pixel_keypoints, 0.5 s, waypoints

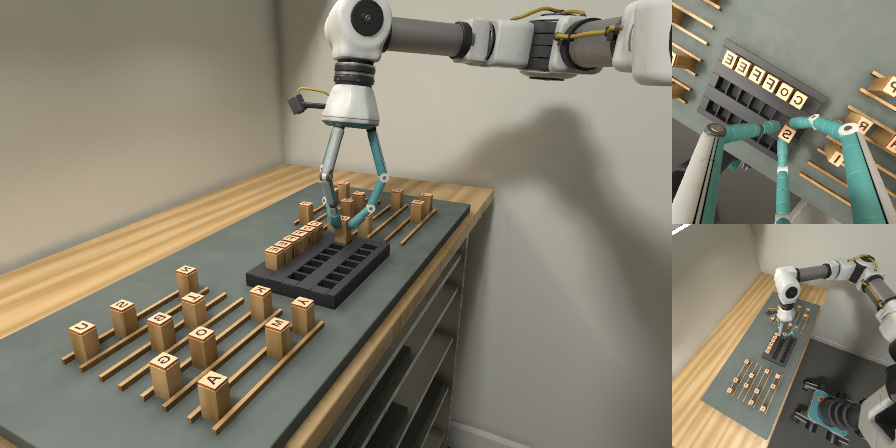R 8 -5 736, -9 97 21, 47 -15 87, 17, tips 0 -12 198, 15 6 199, -15 7 199. Base. Camera 339, -1 -93 -36

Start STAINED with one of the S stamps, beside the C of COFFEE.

R511393507501508516508505498i494499498m506499498 B500500500
